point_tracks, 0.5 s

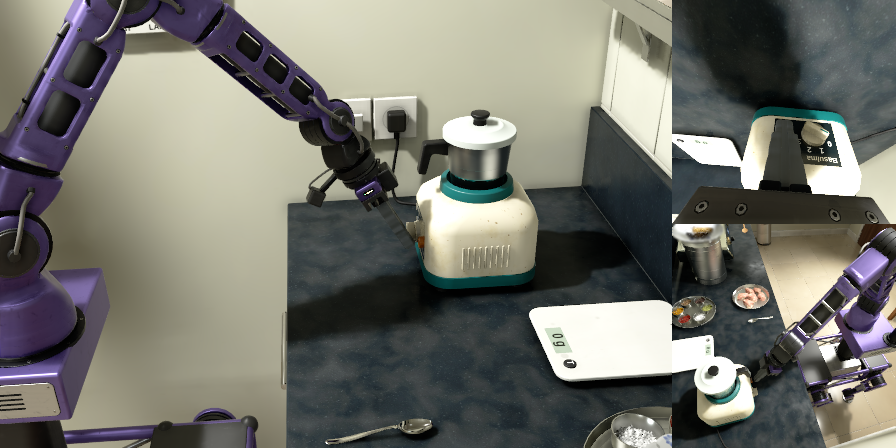R 115 25 1295, 53 73 43, -6 -48 88, 0. Camera 727, -4 -88 -48
0: (367.7, 183.3, 1.243)
1: (406.2, 241.5, 1.286)
2: (404.5, 235.5, 1.303)

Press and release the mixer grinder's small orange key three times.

0: (375.3, 183.6, 1.243)
1: (413.6, 241.7, 1.286)
2: (411.8, 235.7, 1.304)
